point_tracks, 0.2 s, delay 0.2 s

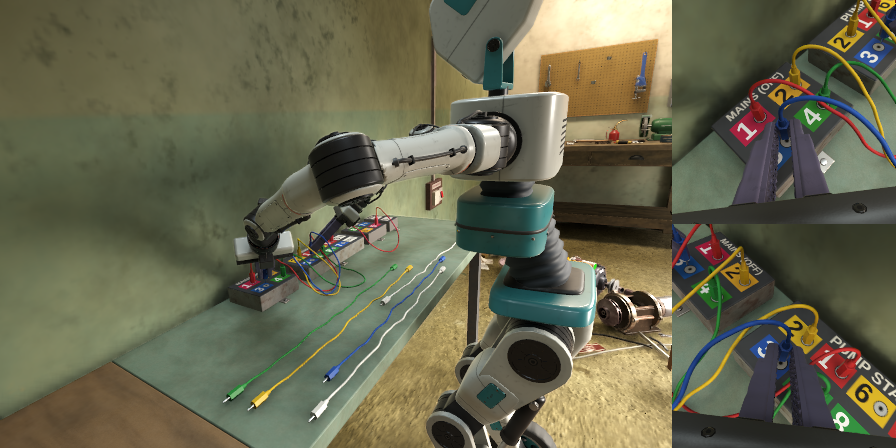R -64 68 1121, -66 74 13, -11 -27 96, 13. L -187 125 949, -16 50 85, 96 -14 26, 13. Base. Camera 450, -7 -96 -27
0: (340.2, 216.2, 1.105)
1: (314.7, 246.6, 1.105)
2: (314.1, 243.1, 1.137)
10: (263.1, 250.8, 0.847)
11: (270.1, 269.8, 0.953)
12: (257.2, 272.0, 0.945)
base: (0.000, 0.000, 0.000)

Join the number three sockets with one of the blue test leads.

0: (340.8, 221.2, 1.106)
1: (315.3, 250.7, 1.115)
2: (314.9, 248.3, 1.134)
10: (264.1, 256.5, 0.851)
11: (268.4, 275.3, 0.956)
12: (260.6, 276.6, 0.950)
